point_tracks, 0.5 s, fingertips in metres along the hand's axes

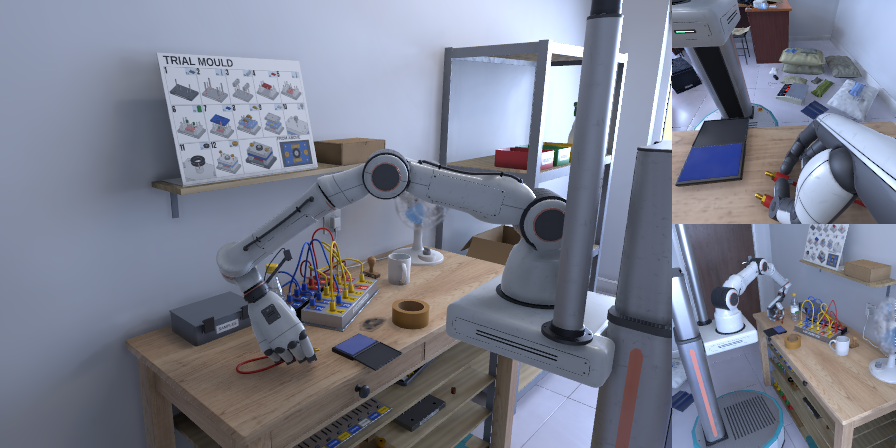R -67 322 1236, 38 71 59, 41 44 -80, 1, tips 25 49 155, 26 79 157, 9 64 90, -14 60 80, -31 59 73. Base. Camera 641, 0 -97 -25
0: (287.0, 323.9, 1.165)
1: (306.4, 349.9, 1.244)
2: (309.5, 355.3, 1.228)
3 thumb: (0.025, 0.049, 0.155)
4 index: (0.026, 0.079, 0.157)
5 middle: (0.009, 0.064, 0.090)
6 ring: (-0.014, 0.060, 0.080)
7 little: (-0.031, 0.059, 0.073)
base: (0.000, 0.000, 0.000)

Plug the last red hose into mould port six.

0: (272.8, 335.3, 1.110)
1: (294.3, 361.8, 1.189)
2: (297.2, 367.5, 1.173)
3 thumb: (0.026, 0.062, 0.149)
4 index: (0.028, 0.068, 0.151)
5 middle: (0.009, 0.065, 0.089)
7 little: (-0.031, 0.059, 0.072)
